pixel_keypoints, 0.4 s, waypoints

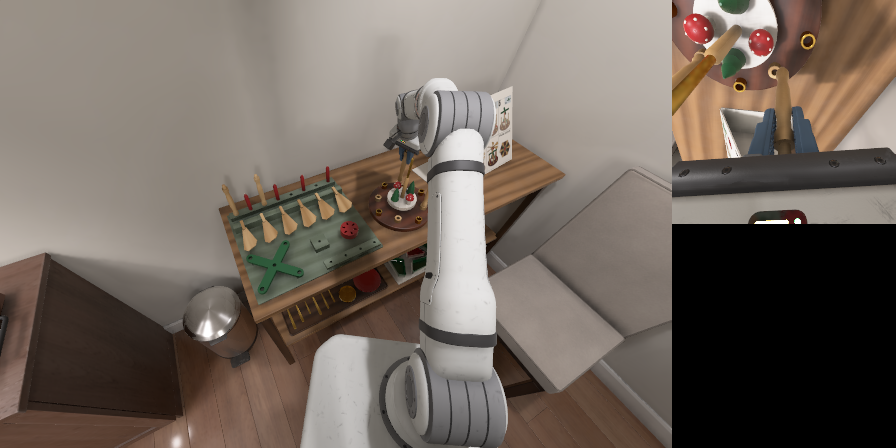R 246 -231 949, 17 45 88, -73 -54 42, 17. Camera 776, 0 -61 -79

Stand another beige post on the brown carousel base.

R575368508577407509570402505
